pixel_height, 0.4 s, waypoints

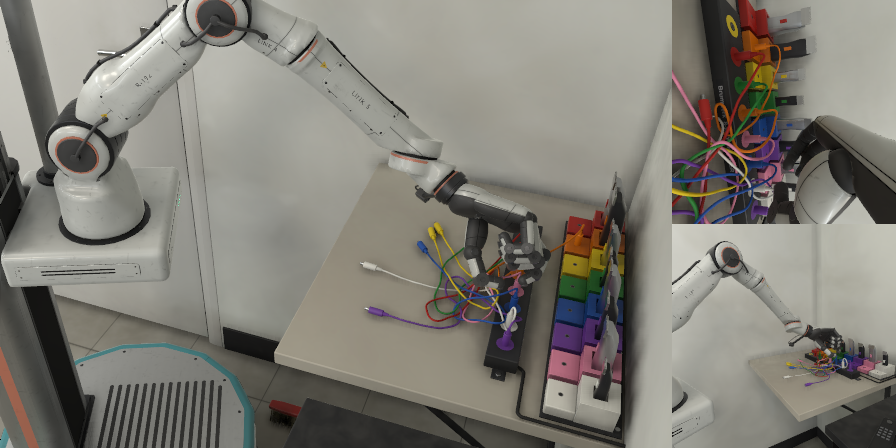R 326 826 905, 15 68 -72, 99 -14 7, 10, tips 25 44 155, 25 89 157, 9 62 105, -14 57 94, -30 56 82. Base. Camera 919, 1 61 79, 100 -2 0

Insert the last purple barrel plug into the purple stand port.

R508280105522476507499t500500500i500500500m500500500r500500499l500499502 B500500500
